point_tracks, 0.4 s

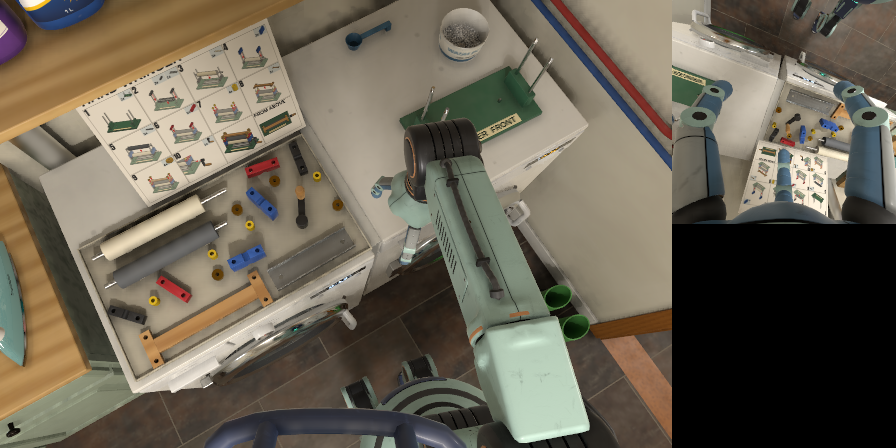R 123 -11 836, 0 29 96, -94 33 -10, 124, tips 0 -71 150, 60 34 150, -60 34 150. Base. Camera 1125, 0 -29 -96
0: (421.3, 190.7, 0.721)
1: (449.5, 201.8, 0.843)
2: (368.8, 230.8, 0.829)
3: (0.000, -0.071, 0.150)
4: (0.060, 0.034, 0.150)
5: (-0.060, 0.034, 0.150)
base: (0.000, 0.000, 0.000)

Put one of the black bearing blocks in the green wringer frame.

0: (421.3, 190.7, 0.721)
1: (434.6, 207.2, 0.840)
2: (384.2, 225.3, 0.831)
3: (0.000, -0.054, 0.152)
4: (0.031, 0.018, 0.151)
5: (-0.031, 0.018, 0.151)
